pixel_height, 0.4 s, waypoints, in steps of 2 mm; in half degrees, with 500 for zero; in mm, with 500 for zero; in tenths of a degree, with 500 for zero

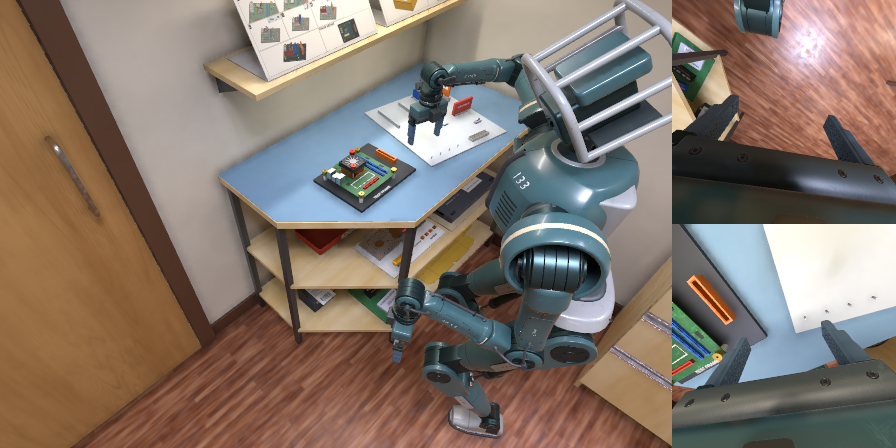R 270 794 1124, 0 100 0, 88 0 47, 92. L 158 1027 541, 0 100 0, -31 0 -95, 110. Base. Camera 1697, -1 73 68, 100 2 0

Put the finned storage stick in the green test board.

R457129437500495500500 L400337335
